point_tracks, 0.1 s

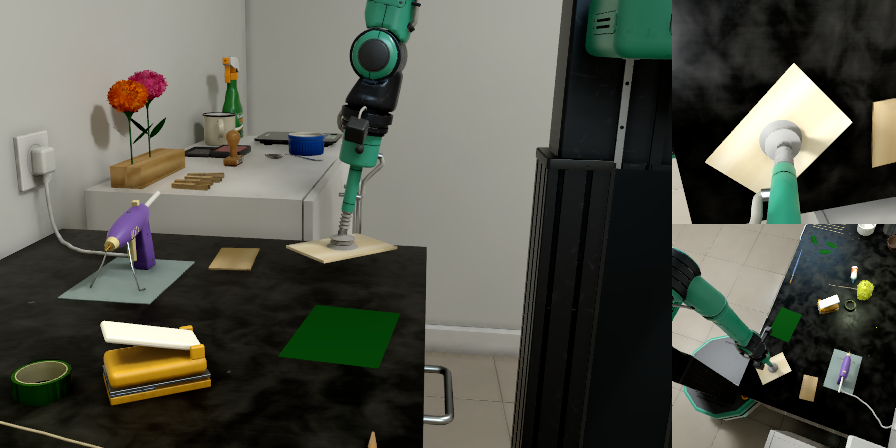R 5 38 970, -19 94 28, -98 -21 3, 0. Camera 313, 1 -97 -25
0: (354.9, 167.9, 0.937)
1: (345.1, 251.3, 0.970)
2: (331.3, 248.3, 0.971)

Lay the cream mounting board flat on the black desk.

0: (354.7, 188.3, 0.944)
1: (344.6, 270.4, 0.977)
2: (330.9, 267.4, 0.978)
